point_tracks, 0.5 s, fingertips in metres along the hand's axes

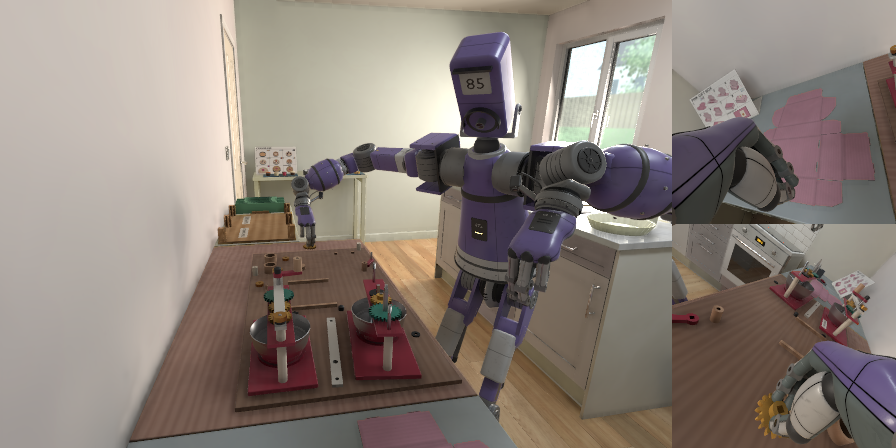R -102 69 1403, 0 96 27, 22 27 -94, 13, tips 15 32 125, 24 60 126, 6 60 125, -10 42 56. L 294 113 581, 0 96 28, 71 -20 68, 0, tips 14 -41 124, 24 -50 125, 6 -50 125, -10 -41 61. Base. Camera 542, 0 -96 -28
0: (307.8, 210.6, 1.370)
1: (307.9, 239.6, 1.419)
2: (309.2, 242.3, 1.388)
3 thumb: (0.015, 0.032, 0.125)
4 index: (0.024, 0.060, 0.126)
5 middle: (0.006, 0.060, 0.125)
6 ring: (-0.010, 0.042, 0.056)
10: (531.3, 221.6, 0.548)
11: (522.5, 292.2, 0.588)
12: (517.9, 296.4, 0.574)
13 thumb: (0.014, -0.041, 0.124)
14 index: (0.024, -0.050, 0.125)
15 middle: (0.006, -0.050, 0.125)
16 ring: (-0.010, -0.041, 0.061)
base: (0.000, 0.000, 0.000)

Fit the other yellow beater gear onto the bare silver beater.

0: (318.7, 208.8, 1.250)
1: (318.3, 241.3, 1.291)
2: (320.5, 243.0, 1.273)
3 thumb: (0.016, 0.042, 0.122)
4 index: (0.023, 0.053, 0.124)
5 middle: (0.006, 0.057, 0.124)
6 ring: (-0.010, 0.042, 0.057)
10: (531.1, 221.6, 0.548)
11: (522.4, 292.2, 0.588)
12: (517.8, 296.4, 0.574)
13 thumb: (0.015, -0.044, 0.123)
14 index: (0.023, -0.048, 0.124)
15 middle: (0.006, -0.048, 0.124)
